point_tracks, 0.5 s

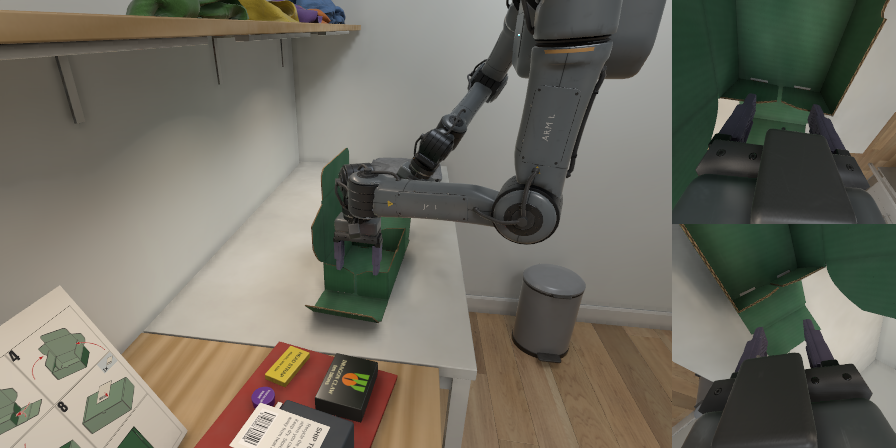R 172 -50 1177, -40 72 57, -80 -58 16, 53. L 51 96 962, 3 91 42, 95 11 -29, 76. Base. Camera 582, -3 -91 -42
0: (417.4, 172.1, 1.109)
1: (406.3, 212.8, 1.171)
2: (385.1, 198.0, 1.183)
10: (356.9, 217.4, 0.911)
11: (377.4, 267.3, 0.948)
12: (337.4, 261.7, 0.976)
base: (0.000, 0.000, 0.000)

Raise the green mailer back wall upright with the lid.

0: (404.2, 162.8, 1.225)
1: (390.4, 201.8, 1.266)
2: (381.8, 187.4, 1.317)
10: (357.0, 220.1, 0.914)
11: (377.4, 269.8, 0.951)
12: (337.6, 264.1, 0.979)
